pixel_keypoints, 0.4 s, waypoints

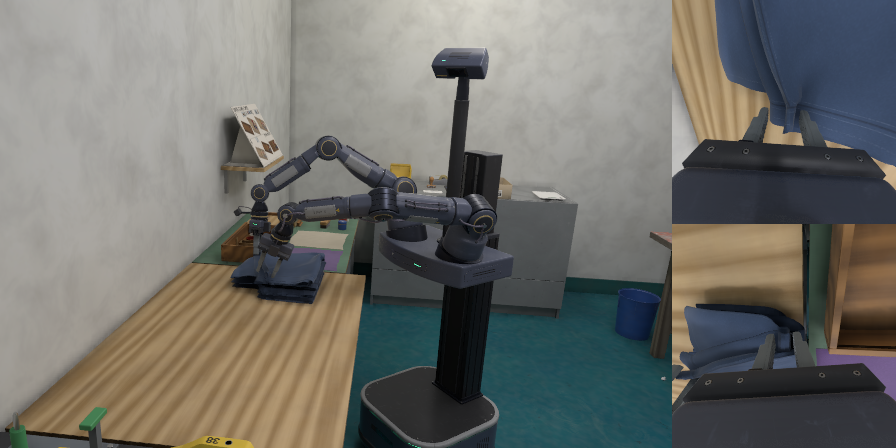R -304 104 2000, -6 100 6, 9 -5 99, 26. L -239 161 1778, -38 88 28, 92 39 1, 44. Base. Camera 716, 4 -96 -26

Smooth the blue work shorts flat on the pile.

R421484497419531498421529498 L441525501435575501419562500 B500500500
